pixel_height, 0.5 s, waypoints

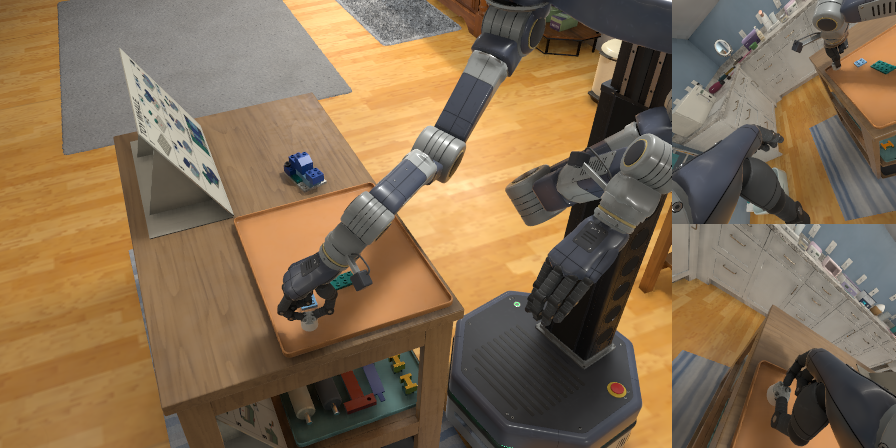R -90 873 750, 0 100 0, -99 0 -14, 7, tips 18 31 107, 18 62 108, 7 44 65, -10 41 58, -21 40 52. L 317 740 672, 0 100 0, 85 0 53, 96, tips 15 12 123, 21 -106 124, 4 -106 125, -13 -107 122, -28 -104 102. Camera 920, -3 65 76, 100 5 0

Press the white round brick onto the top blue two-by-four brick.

R307315053500500500497t500502499i500497499m500501500r499501501l500501500 L560291180t500500500
